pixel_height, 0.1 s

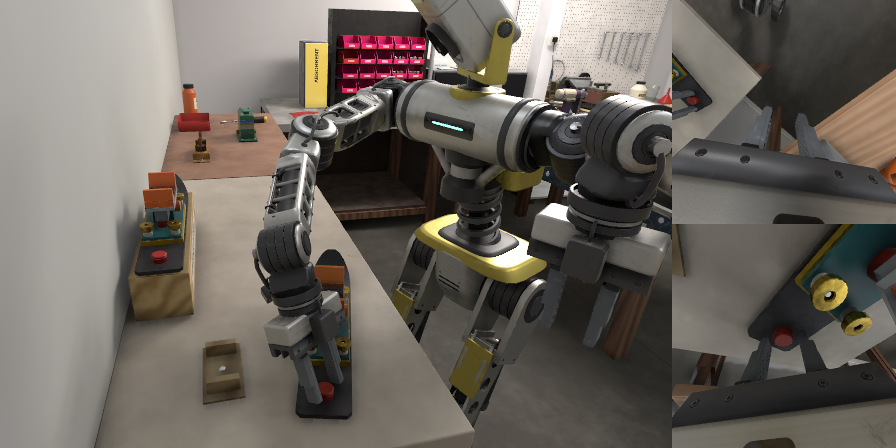R 0 484 493, 29 93 -23, 61 0 79, 38. L 265 298 402, 1 100 1, 75 0 -66, 34. Base. Camera 514, 1 42 91, 100 -3 0

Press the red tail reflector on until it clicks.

R324378041 L569323216 B500500500
